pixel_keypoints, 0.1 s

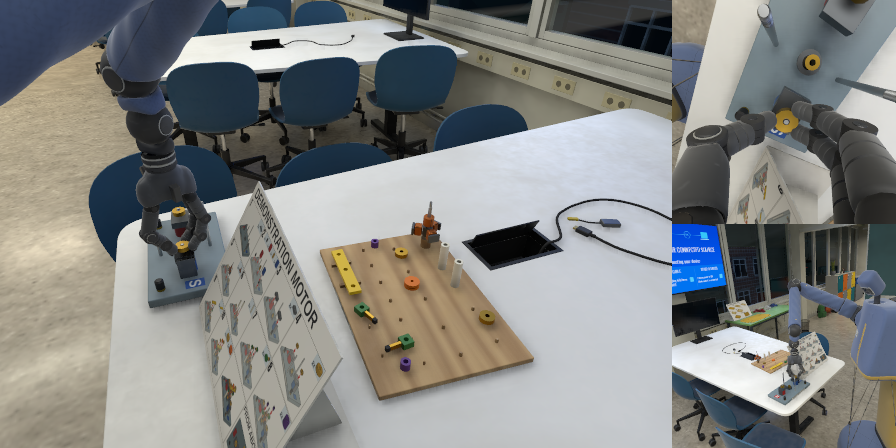R -325 39 935, 0 82 57, 73 -39 56, 16, tips 0 -20 175, 15 18 177, -15 19 177. Base. Camera 650, -1 -83 -56

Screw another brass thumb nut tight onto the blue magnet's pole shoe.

R332452501339527509349524494t500519492i500485495m500485495 B500500500
